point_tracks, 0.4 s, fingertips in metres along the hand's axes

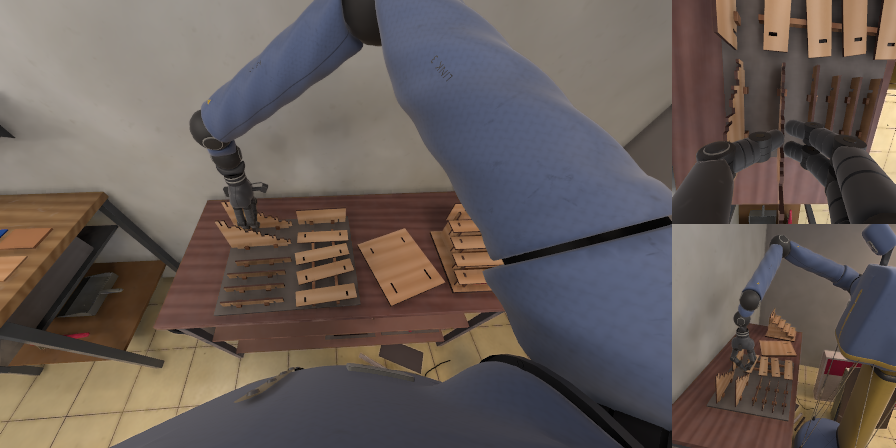R -299 -11 809, 0 68 74, 7 73 -68, 0, tips 0 -12 172, 15 11 175, -15 11 175. Camera 800, 0 -62 -78
0: (241.8, 194.3, 0.721)
1: (252.6, 218.0, 0.816)
2: (251.6, 222.0, 0.802)
3 thumb: (0.000, -0.012, 0.172)
4 index: (0.015, 0.011, 0.175)
5 middle: (-0.015, 0.011, 0.175)

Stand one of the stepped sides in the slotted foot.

0: (241.8, 194.3, 0.721)
1: (253.1, 216.2, 0.822)
2: (251.2, 223.8, 0.796)
3 thumb: (0.000, -0.022, 0.177)
4 index: (0.015, 0.019, 0.178)
5 middle: (-0.015, 0.019, 0.178)
